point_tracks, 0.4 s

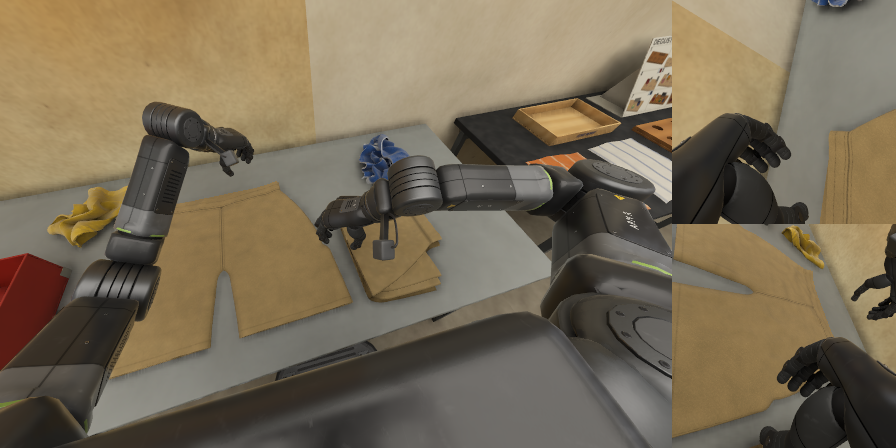R 9 39 502, 0 56 83, -95 -27 17, 47, tips 15 16 124, 21 78 125, 4 77 125, -12 78 122, -28 81 110. L -274 -165 630, -23 42 88, -50 72 -48, 47, tips 15 -16 124, 21 -78 125, 4 -77 125, -12 -78 122, -28 -81 110. Base. Head -14 54. Camera 595, 1 -56 -83
0: (340.6, 207.3, 0.402)
1: (353.6, 244.5, 0.496)
2: (325.2, 236.1, 0.507)
3: (0.015, 0.016, 0.124)
4: (0.021, 0.078, 0.125)
5: (0.004, 0.077, 0.125)
6: (-0.012, 0.078, 0.122)
7: (-0.028, 0.081, 0.110)
10: (229.8, 130.9, 0.524)
11: (229.1, 171.7, 0.614)
12: (245.8, 157.4, 0.646)
13: (0.015, -0.016, 0.124)
14: (0.021, -0.078, 0.125)
15: (0.004, -0.077, 0.125)
16: (-0.012, -0.078, 0.122)
17: (-0.028, -0.081, 0.110)
base: (0.000, 0.000, 0.000)
head: (-0.249, 0.950)

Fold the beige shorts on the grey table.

0: (339.1, 235.5, 0.416)
1: (352.6, 263.1, 0.515)
2: (323.6, 261.2, 0.517)
6: (-0.012, 0.079, 0.122)
10: (248.9, 145.0, 0.577)
11: (243.5, 176.3, 0.672)
12: (261.3, 164.9, 0.700)
13: (0.015, -0.015, 0.124)
